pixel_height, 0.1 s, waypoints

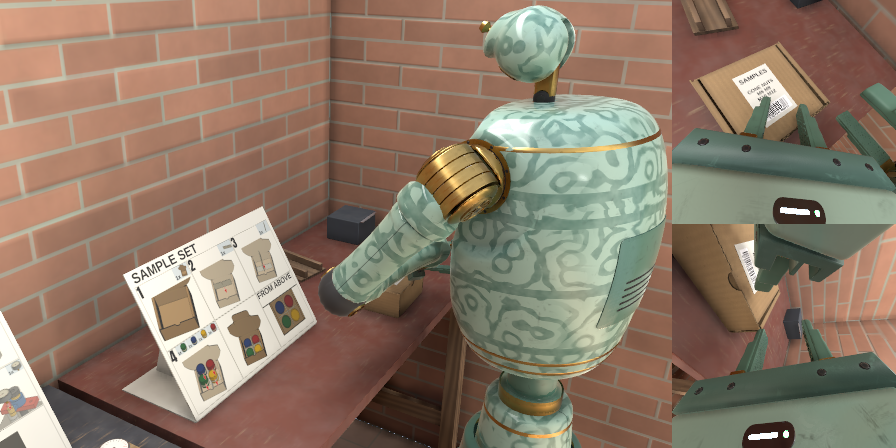R 253 671 1472, -75 23 61, -21 -97 11, 49. L 170 693 1438, -19 64 74, 97 -1 26, 37. Base. Camera 784, 1 37 93, 100 -1 0

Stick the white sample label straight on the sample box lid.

R435251129500500500501 L401263113499499500504 B500500500
